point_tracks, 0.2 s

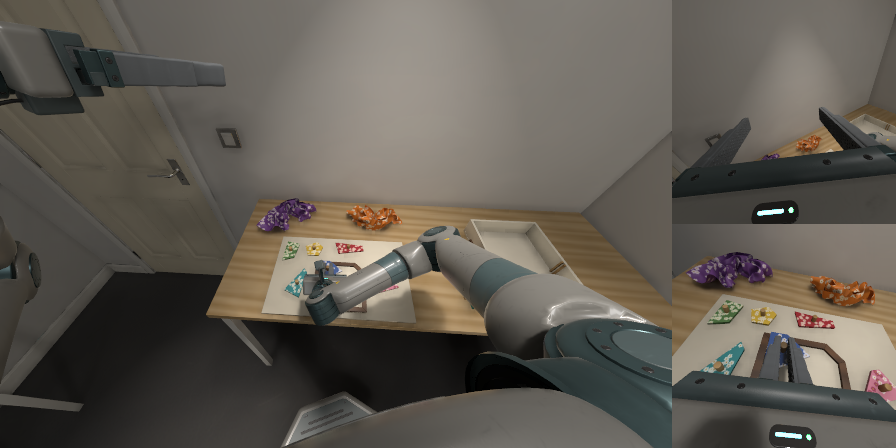R -30 155 811, 1 -19 98, 100 1 -1, 13. L -217 -216 312, 48 -45 76, 87 34 -35, 128. Camera 1637, 0 -69 -73
0: (324.8, 280.5, 0.693)
1: (322.1, 265.8, 0.811)
2: (331.1, 265.8, 0.811)
10: (57.7, 59.6, 0.222)
11: (215.7, 74.4, 0.287)
12: (148.3, 63.5, 0.338)

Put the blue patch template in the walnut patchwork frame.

0: (323.7, 281.6, 0.697)
1: (323.0, 266.8, 0.815)
2: (329.3, 266.9, 0.815)
10: (58.3, 59.5, 0.222)
11: (216.3, 74.4, 0.287)
12: (148.8, 63.3, 0.338)
